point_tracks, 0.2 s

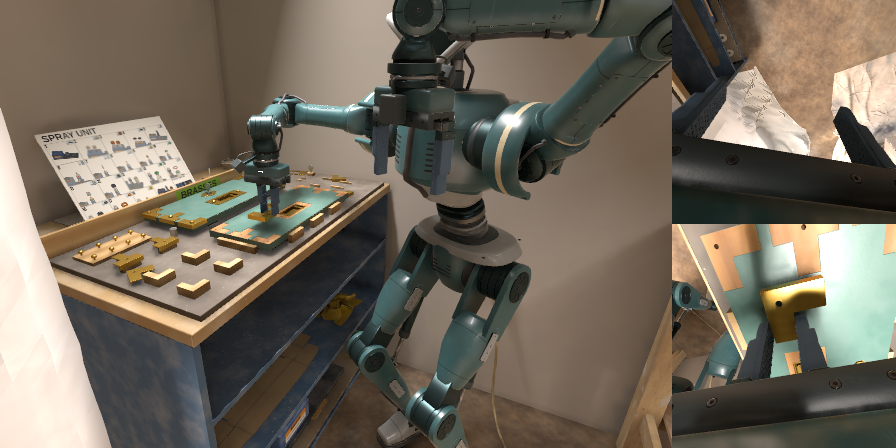R -173 -39 1038, 1 92 39, -89 -17 42, 24. L 103 -71 578, 1 92 39, 55 32 -77, 110. Base. Camera 461, -1 -92 -39
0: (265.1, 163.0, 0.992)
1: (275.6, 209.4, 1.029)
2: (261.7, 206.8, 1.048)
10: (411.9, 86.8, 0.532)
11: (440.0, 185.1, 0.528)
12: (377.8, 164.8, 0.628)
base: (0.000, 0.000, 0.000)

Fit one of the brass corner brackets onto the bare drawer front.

0: (264.4, 170.4, 0.964)
1: (273.5, 217.6, 1.003)
2: (262.6, 215.4, 1.018)
10: (412.0, 86.8, 0.532)
11: (440.1, 185.2, 0.528)
12: (377.9, 164.8, 0.628)
